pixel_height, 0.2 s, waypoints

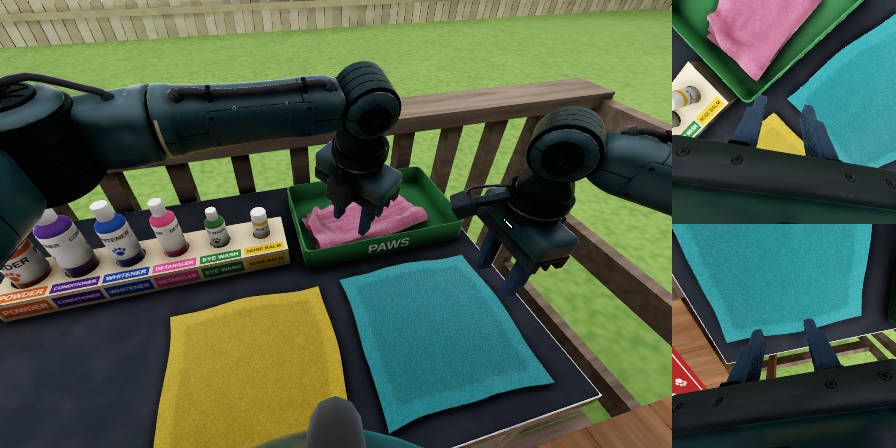R 231 368 300, 0 100 1, -25 -1 97, 44. L 25 336 388, -3 98 22, 77 16 -62, 39. Base. Head 0 42. Camera 479, 0 67 74, 100 0 0

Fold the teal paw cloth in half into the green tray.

R495274111500501500500 L368244133490528502503 B500500500 E499501
